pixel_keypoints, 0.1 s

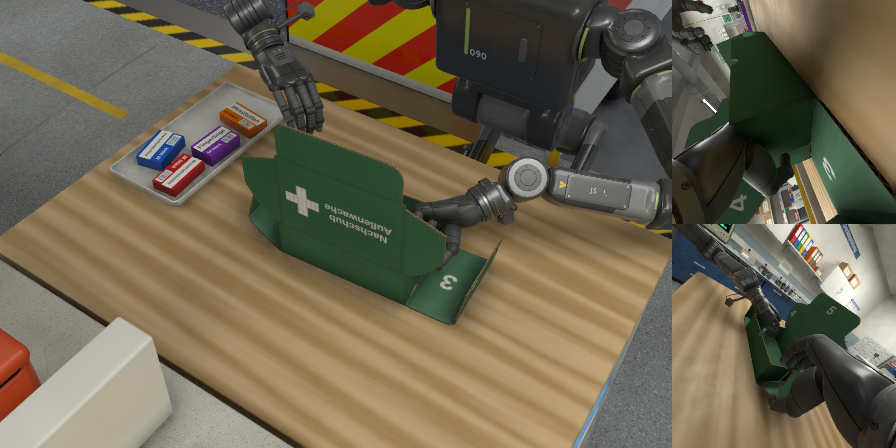R -52 -179 1357, 21 89 40, 46 27 -85, 51, tips 15 14 124, 21 79 125, 4 80 125, -12 80 122, -27 82 109. L 122 70 1217, -43 86 -26, 88 33 -34, 0, tips 17 -36 106, 19 -51 107, 7 -45 63, -10 -43 56, -22 -42 51. Base. Camera 953, 0 -71 -71

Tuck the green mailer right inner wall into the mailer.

R431259511446355503464357507t500500500i500500500m500500500r500500500l500500500 L605473505581573503569566503t504483489i504515488r500500500l501501501 B500500500
